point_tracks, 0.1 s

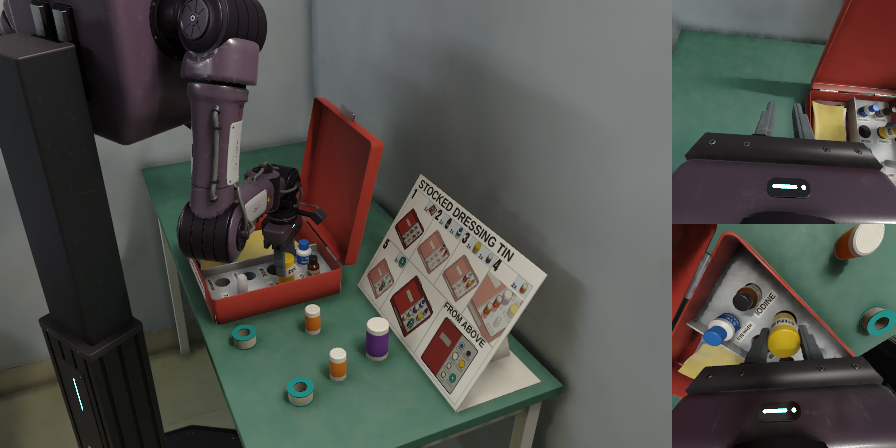R -114 92 1391, 1 86 50, -31 48 -82, 41. L -274 -229 1582, 65 47 60, 40 46 -79, 24. Base. Camera 868, 0 -86 -51
0: (281.8, 217.5, 1.330)
1: (289.5, 256.9, 1.416)
2: (279.2, 271.4, 1.366)
10: (190.6, 105.9, 1.510)
11: (229.9, 136.3, 1.565)
12: (225.4, 130.3, 1.600)
base: (0.000, 0.000, 0.000)

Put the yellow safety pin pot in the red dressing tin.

0: (281.1, 218.9, 1.330)
1: (285.5, 262.8, 1.400)
2: (282.0, 267.8, 1.382)
10: (190.6, 105.9, 1.510)
11: (229.9, 136.2, 1.565)
12: (225.3, 130.2, 1.599)
